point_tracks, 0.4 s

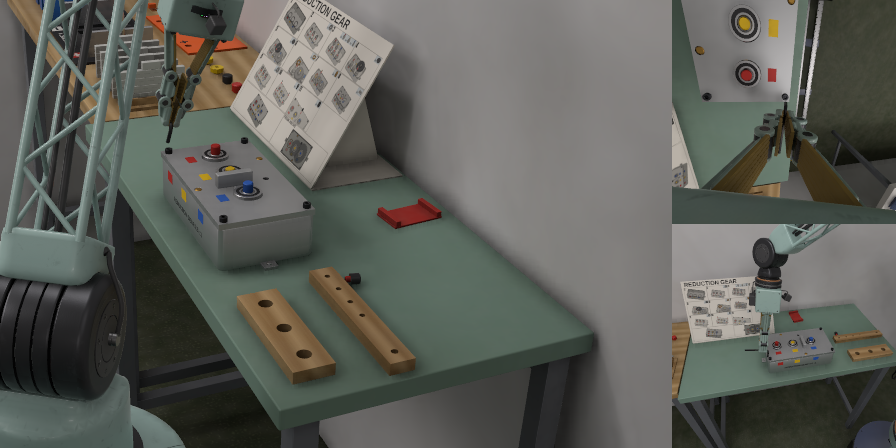R -288 -196 1894, -31 82 48, -89 -8 -44, 5. Base. Camera 869, 5 -89 -46
0: (187.2, 48.9, 1.837)
1: (177.2, 111.5, 1.899)
2: (163.7, 109.8, 1.889)
base: (0.000, 0.000, 0.000)

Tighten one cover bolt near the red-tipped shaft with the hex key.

0: (188.0, 55.7, 1.827)
1: (176.4, 116.7, 1.893)
2: (165.4, 115.4, 1.884)
